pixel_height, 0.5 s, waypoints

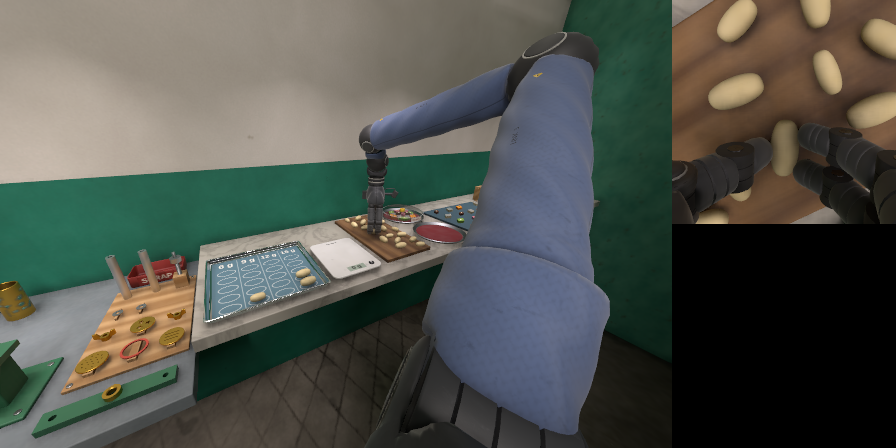R 151 364 836, 1 100 0, -10 0 -100, 17, tips 0 -20 177, 15 20 178, -15 18 178. Base. Head -56 22. Camera 406, 0 38 92, 100 0 0

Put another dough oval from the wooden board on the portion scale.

R369222074499500501484t500503499i500497499m500498499 B500501500
